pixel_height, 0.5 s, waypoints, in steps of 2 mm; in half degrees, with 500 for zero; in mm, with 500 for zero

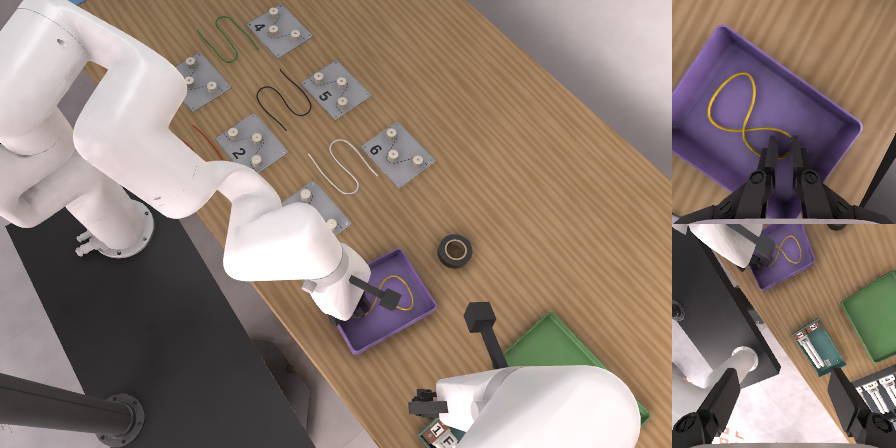R 163 715 65, -15 98 13, 99 14 8, 89. L 50 970 249, 36 92 -17, -43 0 -90, 14. Camera 1808, 1 92 38, 100 -2 0

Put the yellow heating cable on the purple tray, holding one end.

R460399547 L355301425500500500502
